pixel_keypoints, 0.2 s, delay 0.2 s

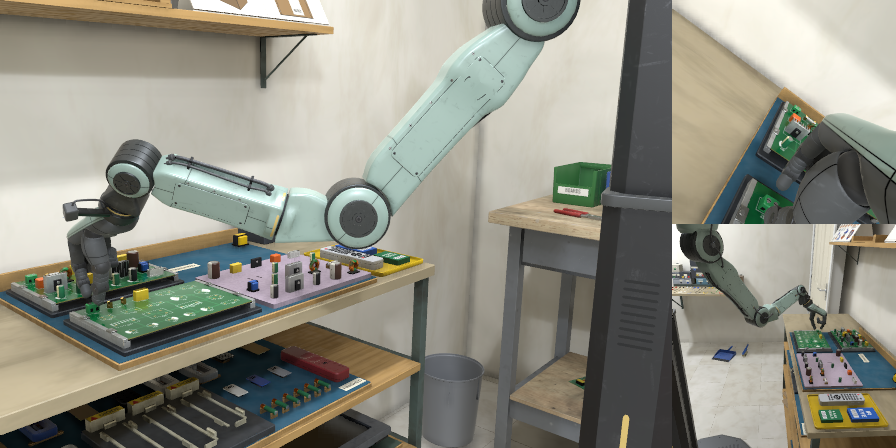R -416 115 1098, -6 97 25, -70 -22 68, 10, tips 19 35 148, 21 76 150, 9 53 83, -13 49 75. Base. Camera 418, 1 -98 -21

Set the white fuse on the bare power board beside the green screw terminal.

R282482524287585526280579522t500504500i500497499m500500506r500500504 B500500500
